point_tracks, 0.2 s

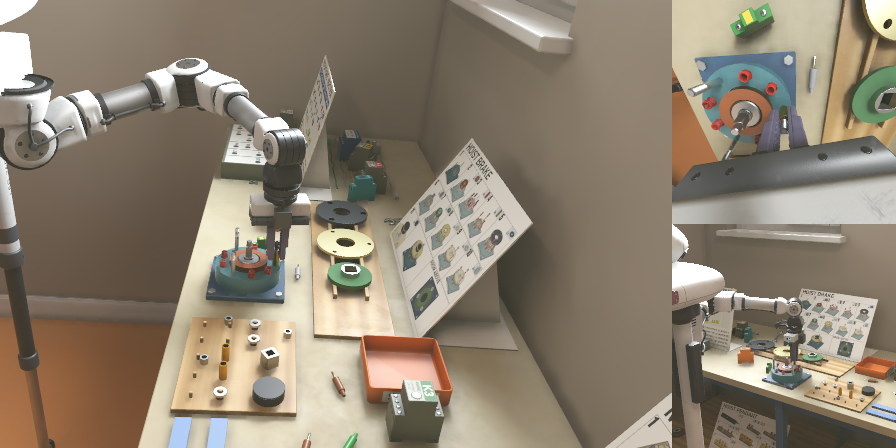R -119 57 1216, -11 88 45, 97 -1 26, 12. Base. Camera 684, 11 -89 -45
0: (279.5, 197.3, 1.162)
1: (267.4, 252.0, 1.212)
2: (283.2, 251.5, 1.220)
base: (0.000, 0.000, 0.000)

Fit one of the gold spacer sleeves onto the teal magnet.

0: (279.3, 197.5, 1.163)
1: (265.8, 252.4, 1.212)
2: (284.7, 251.9, 1.221)
